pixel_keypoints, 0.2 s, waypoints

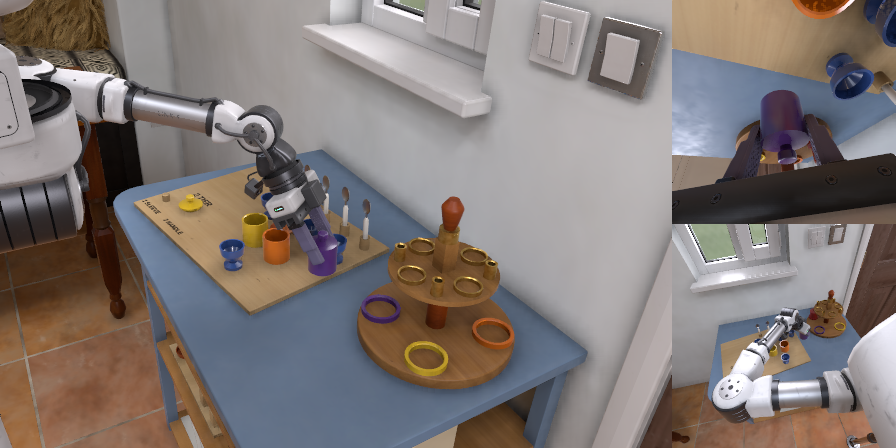R -23 41 1008, 43 85 31, 35 -47 81, 49. Base. Camera 644, 3 -86 -51

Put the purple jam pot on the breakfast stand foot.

R497475453525585458535555453 B500500500
